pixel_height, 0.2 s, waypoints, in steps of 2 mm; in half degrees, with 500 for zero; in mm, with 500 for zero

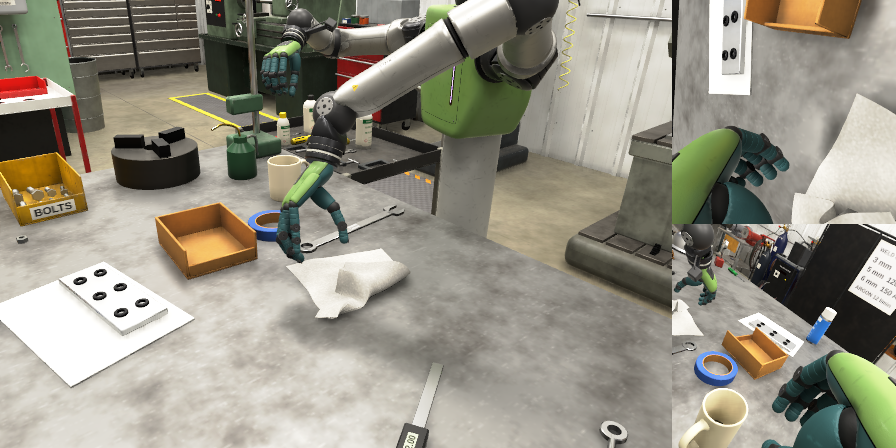R -119 263 1321, 4 93 -37, -45 -32 -83, 25, tips 15 27 124, 21 66 125, 4 67 126, -13 67 121, -28 70 110. L -23 411 773, 39 84 -39, 92 -30 27, 66, tips 15 -6 124, 21 -87 125, 4 -87 125, -13 -88 121, -27 -89 109. Camera 1398, 0 43 90, 100 -1 0

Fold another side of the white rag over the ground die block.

R287089568500500500499t500500500m500500501r500500500l500500500 L324249497530540515499t500500500i500500500m500500500r500500500l499500500
